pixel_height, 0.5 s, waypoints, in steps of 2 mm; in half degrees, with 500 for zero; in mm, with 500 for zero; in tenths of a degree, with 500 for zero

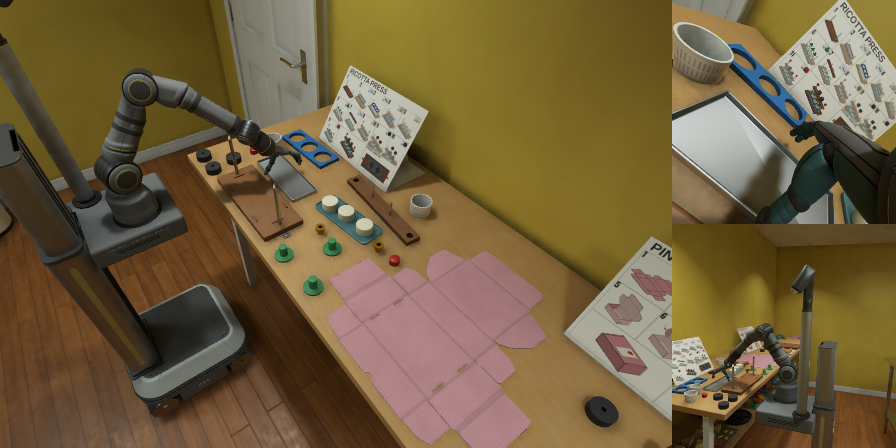R -194 862 1146, 0 100 0, 85 0 52, 81, tips 13 -24 96, 18 102 96, 3 103 97. Base. Camera 1780, 0 71 71, 100 0 0

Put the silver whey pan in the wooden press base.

R282167458t500500500i500500499m500500500 B500500500
